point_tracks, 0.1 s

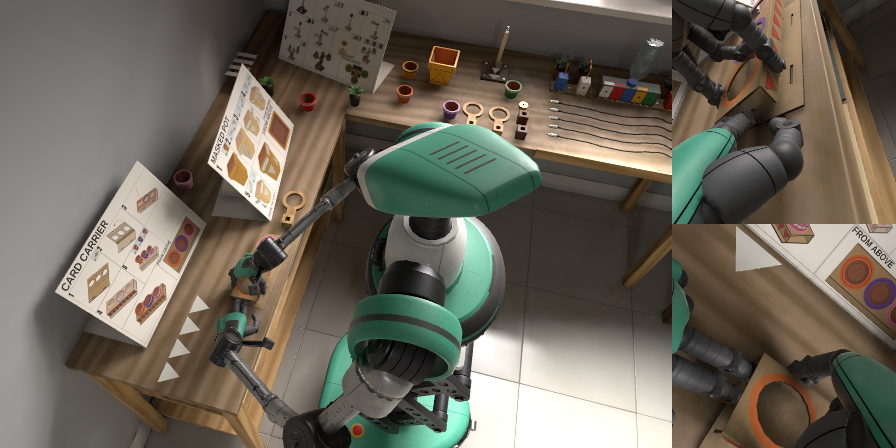R -233 179 1519, 16 58 80, -94 -16 30, 77, tips 23 18 125, 24 112 122, 6 109 125, -11 42 104, -21 39 60. L -261 313 1488, -2 53 85, 7 85 -52, 47, tips 52 -87 76, 25 -142 99, 3 -155 100, -10 -38 59, -21 -38 55. Base. Camera 2153, 0 -56 -83
0: (240.8, 264.0, 1.423)
1: (268.9, 288.9, 1.505)
2: (238.4, 282.3, 1.534)
3: (0.023, 0.018, 0.125)
4: (0.024, 0.112, 0.122)
5: (0.006, 0.109, 0.125)
6: (-0.011, 0.042, 0.104)
7: (-0.021, 0.039, 0.060)
10: (235.7, 318.9, 1.386)
11: (241.4, 346.6, 1.470)
12: (241.9, 323.6, 1.505)
13: (0.052, -0.087, 0.076)
14: (0.025, -0.142, 0.099)
15: (0.003, -0.155, 0.100)
16: (-0.010, -0.038, 0.059)
17: (-0.021, -0.038, 0.055)
base: (0.000, 0.000, 0.000)

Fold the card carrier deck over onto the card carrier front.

0: (239.6, 263.3, 1.429)
1: (265.3, 288.0, 1.512)
2: (239.8, 282.6, 1.537)
3: (0.019, 0.043, 0.120)
4: (0.024, 0.106, 0.125)
5: (0.007, 0.107, 0.125)
6: (-0.010, 0.034, 0.103)
10: (236.3, 320.5, 1.400)
11: (242.3, 348.5, 1.481)
12: (243.0, 331.0, 1.512)
14: (0.028, -0.132, 0.109)
15: (0.006, -0.144, 0.112)
17: (-0.020, -0.037, 0.054)
